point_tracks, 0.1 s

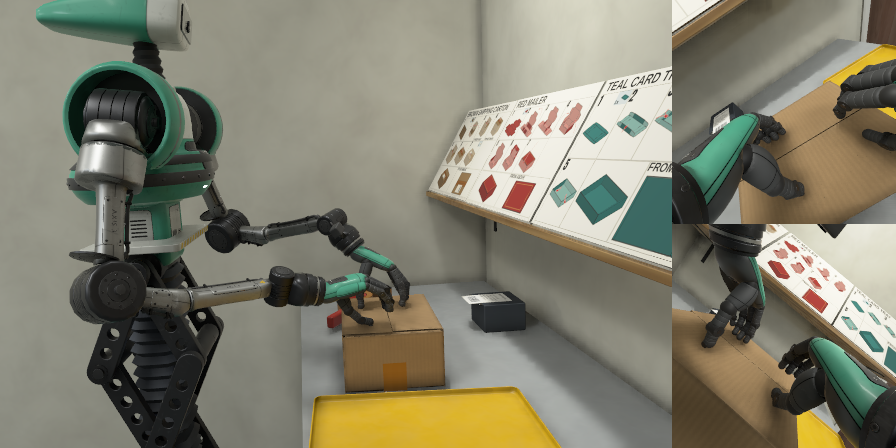R 85 188 1178, 65 71 27, 71 -69 13, 31, tips 15 25 123, 21 72 125, 4 71 125, -12 72 122, -27 74 109. L 106 180 1293, 6 100 -6, -99 7 9, 79, tips 15 0 125, 21 -94 125, 4 -93 125, -13 -95 121, -28 -96 107. Base. Camera 503, -6 -99 -14
0: (338.4, 272.9, 1.146)
1: (366.7, 320.8, 1.175)
2: (383.6, 303.7, 1.181)
3: (0.015, 0.025, 0.123)
4: (0.021, 0.072, 0.125)
5: (0.004, 0.071, 0.125)
6: (-0.012, 0.072, 0.122)
7: (-0.027, 0.074, 0.109)
10: (377.1, 249.2, 1.301)
11: (359.4, 302.3, 1.297)
12: (402.1, 299.8, 1.289)
13: (0.015, 0.000, 0.125)
14: (0.021, -0.094, 0.125)
15: (0.004, -0.093, 0.125)
16: (-0.013, -0.095, 0.121)
17: (-0.028, -0.096, 0.107)
base: (0.000, 0.000, 0.000)

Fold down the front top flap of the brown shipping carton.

0: (338.7, 278.4, 1.150)
1: (360.2, 332.3, 1.177)
2: (389.3, 303.5, 1.188)
3: (0.024, -0.011, 0.122)
10: (378.0, 249.7, 1.301)
11: (360.1, 302.7, 1.298)
12: (403.1, 300.3, 1.289)
13: (0.015, 0.001, 0.124)
15: (0.004, -0.093, 0.127)
17: (-0.027, -0.096, 0.107)
